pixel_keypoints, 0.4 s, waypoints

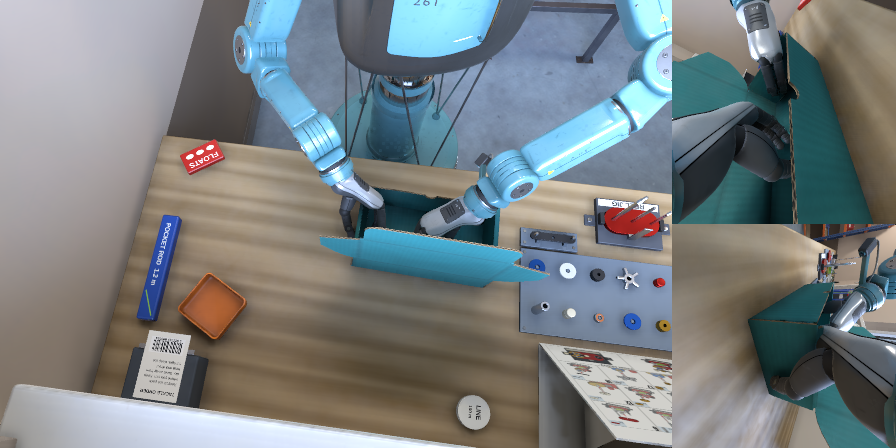R 43 22 988, -14 87 48, 99 14 2, 13, tips 17 36 123, 21 67 125, 4 62 123. L 195 41 992, -1 57 82, 96 -23 17, 27, tips 15 -26 124, 21 -68 125, 4 -68 125. Base. Camera 969, 0 -33 -94

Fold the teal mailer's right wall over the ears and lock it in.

R530439510512516510526520511t500503500i500499500m500497500 L607479510610526511583536509t502512502i500499500m500499500 B500500500
